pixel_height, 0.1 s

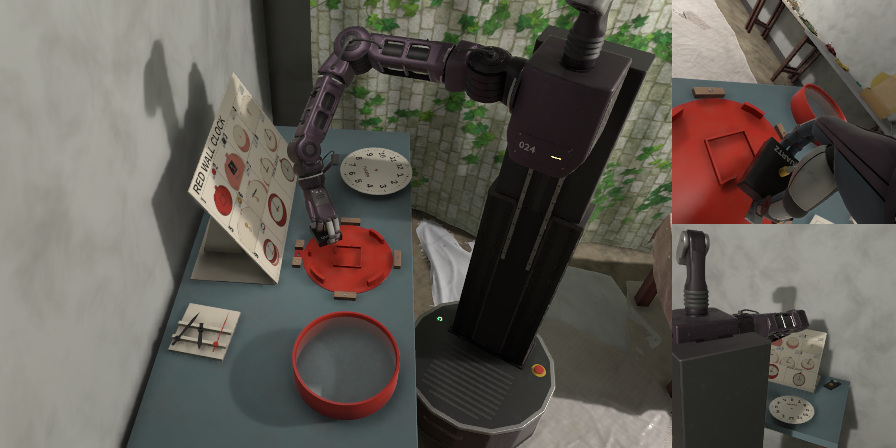R -13 998 952, 0 100 0, 42 0 -91, 56, tips 13 4 105, 20 72 105, 5 73 105, -8 36 47, -18 35 43. Base. Camera 1092, 1 72 70, 100 -1 0

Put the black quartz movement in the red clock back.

R332233084500461500484t504549484i498475496m499476493r500501500l500500500 B500500500
